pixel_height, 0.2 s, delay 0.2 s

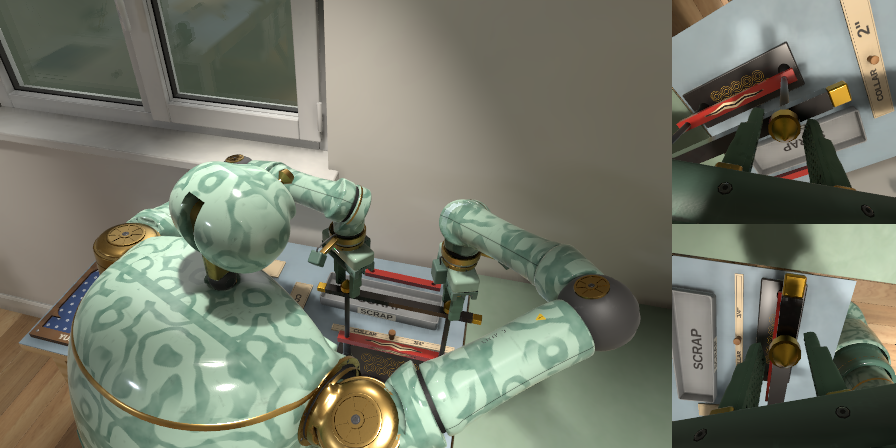R 214 768 679, 0 100 -1, 8 -1 -100, 37. L 13 768 738, 0 100 0, -57 0 82, 38. Base. Camera 1032, -1 64 77, 100 1 0

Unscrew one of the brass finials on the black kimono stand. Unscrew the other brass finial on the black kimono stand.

R450304264500512500463 L347283264501512500462 B500500500
